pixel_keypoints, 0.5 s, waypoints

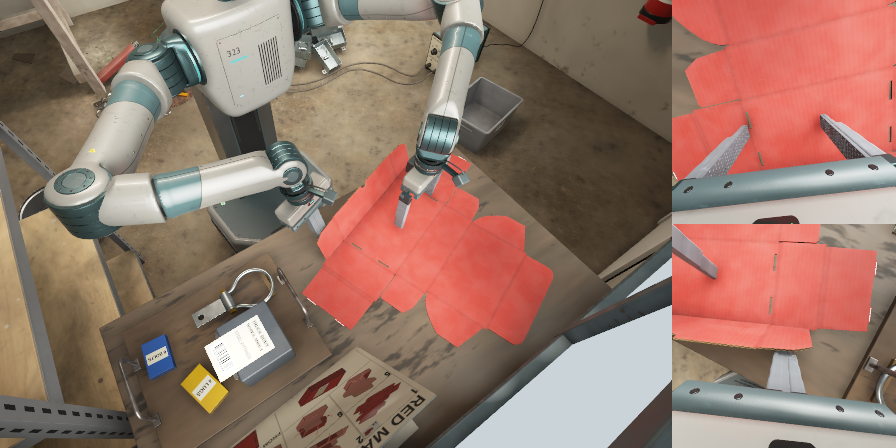R -35 27 898, 24 55 80, -63 72 -30, 0. L 208 -47 956, 0 52 86, -65 65 -39, 127. Base. Camera 811, 0 -51 -86

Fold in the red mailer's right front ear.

R504509462515528480509542480 L585436517559504515592450516 B500500500
